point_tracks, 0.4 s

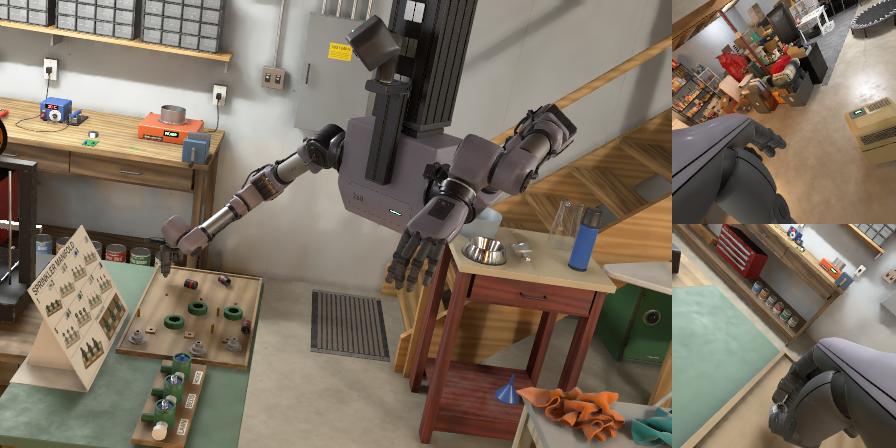R -556 155 2426, -16 92 36, -23 -39 89, 9, tips 15 35 124, 22 60 125, 5 59 125, -12 41 57, -27 38 53. L 136 81 1290, -16 92 36, 62 -19 76, 96, tips 15 12 123, 26 -105 124, 5 -106 125, -16 -106 122, -40 -102 103. Base. Camera 1148, 16 -92 -36
0: (167.2, 237.1, 2.383)
1: (164.5, 272.7, 2.413)
2: (164.3, 268.8, 2.439)
3: (0.015, 0.035, 0.124)
4: (0.022, 0.060, 0.125)
5: (0.005, 0.059, 0.125)
6: (-0.012, 0.041, 0.057)
7: (-0.027, 0.038, 0.053)
10: (427.8, 205.6, 1.248)
11: (431.2, 262.4, 1.334)
12: (394.8, 278.0, 1.246)
13: (0.015, 0.012, 0.123)
14: (0.026, -0.105, 0.124)
15: (0.005, -0.106, 0.125)
16: (-0.016, -0.106, 0.122)
17: (-0.040, -0.102, 0.103)
base: (0.000, 0.000, 0.000)

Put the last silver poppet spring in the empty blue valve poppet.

0: (170.8, 248.7, 2.274)
1: (169.6, 285.2, 2.310)
2: (166.1, 282.6, 2.322)
3: (0.016, 0.042, 0.122)
4: (0.022, 0.056, 0.124)
5: (0.005, 0.056, 0.124)
6: (-0.011, 0.041, 0.057)
7: (-0.027, 0.039, 0.051)
10: (427.8, 205.5, 1.248)
11: (431.2, 262.3, 1.334)
12: (394.8, 278.0, 1.246)
